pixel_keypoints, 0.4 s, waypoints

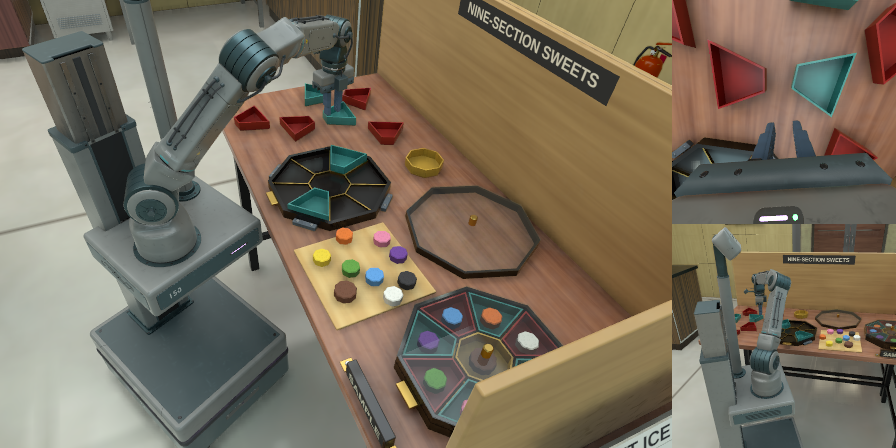R -11 -334 1374, -4 72 69, 79 -40 46, 25. Base. Camera 790, 3 -72 -69

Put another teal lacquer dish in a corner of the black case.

R488263550480320551494318544 B500500500
